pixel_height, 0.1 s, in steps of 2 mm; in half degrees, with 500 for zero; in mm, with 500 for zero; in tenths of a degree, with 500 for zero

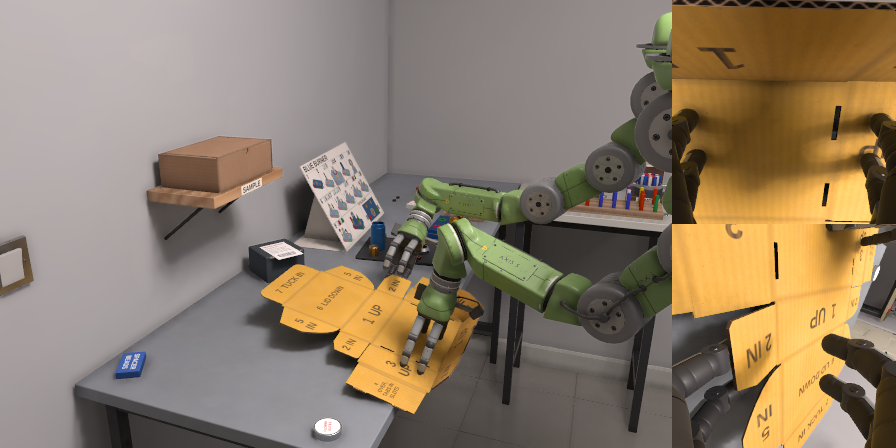R 132 589 1383, -45 61 -65, -8 -75 -65, 60, tips 18 -38 147, 18 37 146, -18 37 146, -18 -38 147. L 172 649 1133, -23 97 10, -40 0 -92, 126, tips 19 74 146, 18 -74 146, -18 -74 147, -18 74 147. Base. Camera 1525, -1 31 95, 100 2 0

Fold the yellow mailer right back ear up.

R392268479507502496499t500500500i500499500m500499500r500500500 L423353431500500499491t500493503i500506502m500502501r500498501 B500500500
